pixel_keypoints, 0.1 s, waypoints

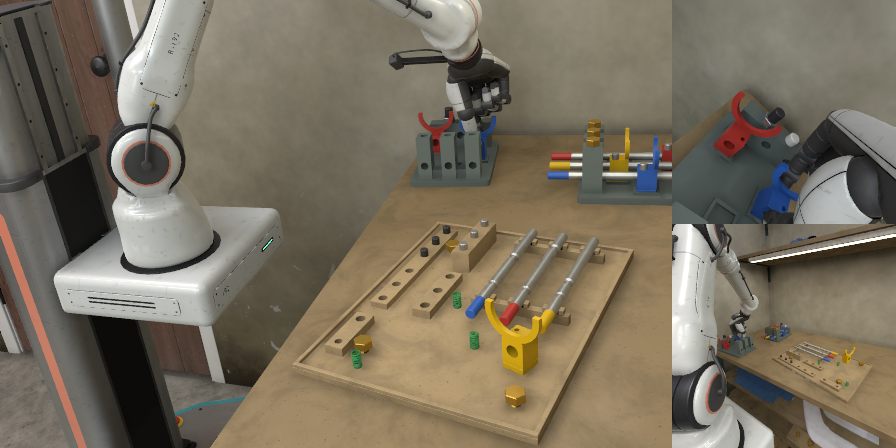R 278 -171 1412, 26 88 38, 29 -45 84, 12, tips 22 42 176, 22 88 178, 9 64 89, -14 61 79, -31 60 72. Base. Camera 541, -13 -90 -42

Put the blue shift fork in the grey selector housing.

R627282500638372502640366498t500499500i500501500m500500500r500500500l501500501 B500500500
